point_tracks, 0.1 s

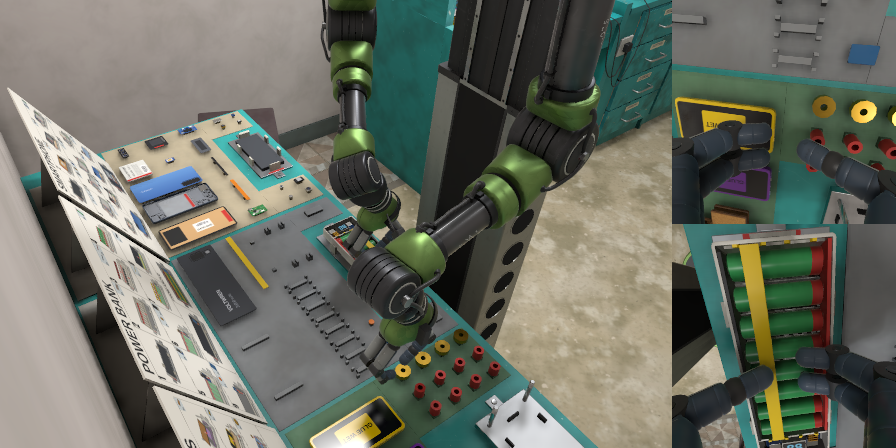R 74 65 1177, -8 77 63, -82 31 -48, 18, tips 0 -17 126, 12 18 131, -12 18 131. L 95 234 919, -12 79 61, 82 -27 50, 20, tips 0 19 130, 12 -18 131, -12 -18 131. Base. Camera 1670, 2 -74 -67
0: (378.0, 209.0, 1.101)
1: (377.9, 251.2, 1.186)
2: (363.5, 257.3, 1.168)
3: (0.000, -0.017, 0.126)
4: (0.012, 0.018, 0.131)
5: (-0.012, 0.018, 0.131)
10: (407.9, 316.4, 0.846)
11: (402.8, 362.2, 0.929)
12: (384.0, 371.9, 0.909)
13: (0.000, 0.019, 0.130)
14: (0.012, -0.018, 0.131)
15: (-0.012, -0.018, 0.131)
base: (0.000, 0.000, 0.000)

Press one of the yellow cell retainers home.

0: (377.7, 213.7, 1.109)
1: (377.4, 255.4, 1.194)
2: (362.2, 261.7, 1.175)
3: (0.000, -0.020, 0.131)
10: (407.7, 316.4, 0.846)
11: (402.8, 362.2, 0.929)
12: (383.9, 372.0, 0.909)
14: (0.012, -0.019, 0.131)
15: (-0.012, -0.019, 0.131)
